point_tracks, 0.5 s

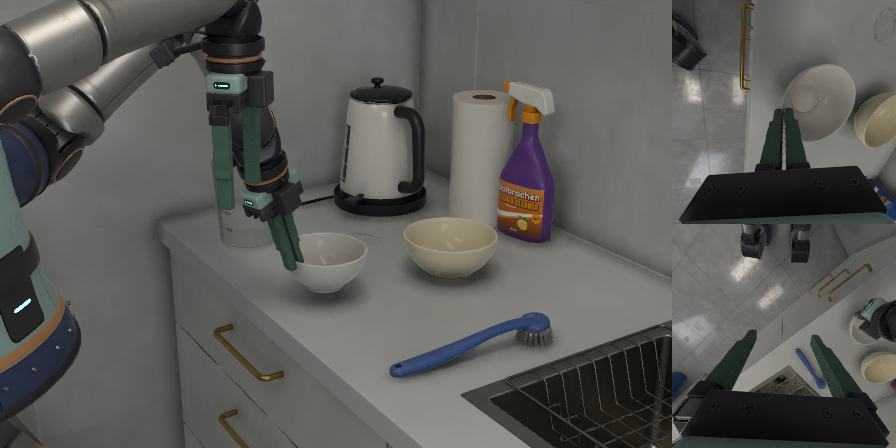R -112 -45 1089, 1 93 36, 25 -35 90, 80. L -63 52 1367, 23 81 54, 66 -54 53, 3. Camera 1425, -1 -93 -36
0: (234.1, 83.2, 1.046)
1: (223.7, 198.9, 1.044)
2: (252.8, 171.7, 1.135)
10: (270.1, 190.3, 1.303)
11: (297.4, 253.8, 1.374)
12: (286.4, 262.7, 1.361)

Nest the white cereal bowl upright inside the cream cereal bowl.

0: (233.9, 83.1, 1.046)
1: (223.6, 198.9, 1.044)
2: (252.7, 171.6, 1.134)
10: (287.1, 149.9, 1.291)
11: (313.5, 216.2, 1.362)
12: (304.0, 223.8, 1.351)
